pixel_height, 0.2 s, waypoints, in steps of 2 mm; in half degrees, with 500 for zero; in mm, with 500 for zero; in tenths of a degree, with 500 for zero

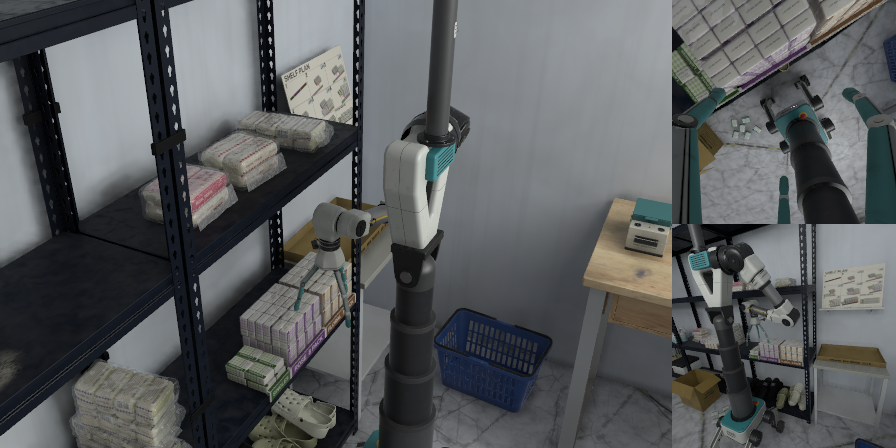R -20 1239 1722, 0 100 0, 100 0 4, 175, tips 0 -97 200, 84 48 200, -83 48 200. Base. Camera 2117, 0 49 87, 100 0 0

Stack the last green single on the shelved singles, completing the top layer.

done
